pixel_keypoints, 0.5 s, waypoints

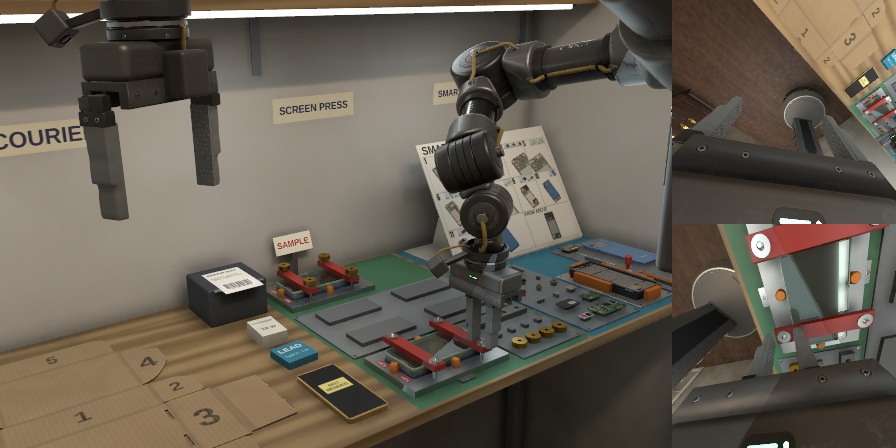R 233 179 1070, 3 96 29, -56 -22 80, 27. L -146 -32 576, 3 96 29, 44 -27 85, 110. Base. Camera 1391, -3 -96 -29

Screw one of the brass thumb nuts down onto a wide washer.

R665536517675650513649632520 L314227500 B500500500
